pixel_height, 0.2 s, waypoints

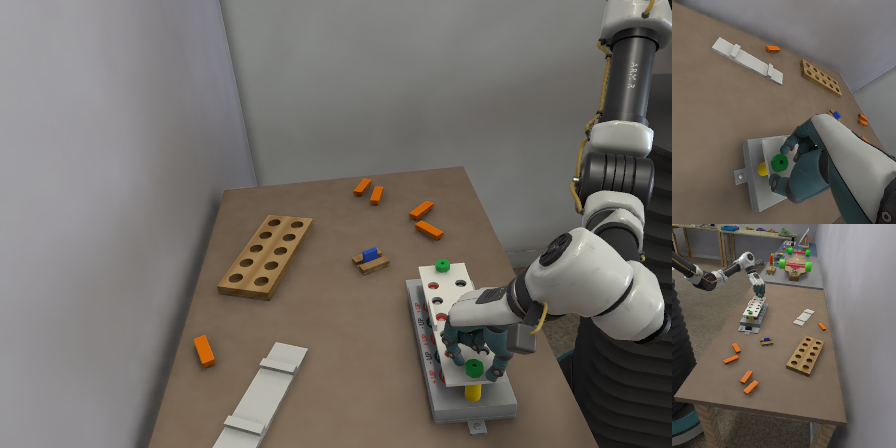R 130 572 500, 0 100 0, -78 0 63, 18, tips 14 24 124, 15 70 126, 7 44 73, -10 40 65, -21 39 58. Base. Camera 667, -6 55 83, 99 10 0

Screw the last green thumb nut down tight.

R474364096500461500499t500500500i500500500m500500500r500500501l500500501 B500500500
